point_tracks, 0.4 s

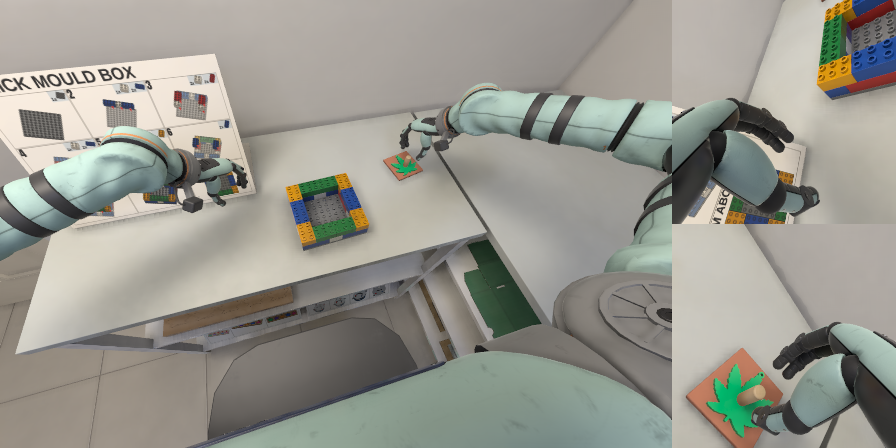R 202 -195 646, -4 49 87, -55 -74 38, 39, tips 12 14 105, 20 65 105, 5 65 105. L -229 -70 535, -4 48 87, -50 75 -44, 46, tips 13 -10 104, 20 -69 105, 6 -68 106. Base. Head -15 53. Camera 530, 4 -49 -87
0: (428.1, 108.9, 0.542)
1: (418.7, 156.4, 0.635)
2: (403.8, 142.6, 0.657)
3: (0.012, 0.014, 0.105)
4: (0.020, 0.065, 0.105)
5: (0.005, 0.065, 0.105)
10: (207.8, 150.6, 0.430)
11: (220.1, 202.0, 0.521)
12: (240.7, 181.1, 0.550)
13: (0.013, -0.010, 0.104)
14: (0.020, -0.069, 0.105)
15: (0.006, -0.068, 0.106)
base: (0.000, 0.000, 0.000)
head: (-0.270, 0.919)

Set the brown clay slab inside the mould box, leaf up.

0: (422.4, 120.6, 0.567)
1: (412.9, 163.0, 0.663)
2: (401.6, 152.2, 0.681)
3: (0.012, 0.020, 0.105)
4: (0.020, 0.061, 0.105)
5: (0.005, 0.060, 0.105)
10: (207.7, 150.7, 0.431)
11: (220.1, 202.0, 0.521)
12: (240.7, 181.2, 0.550)
15: (0.006, -0.069, 0.105)
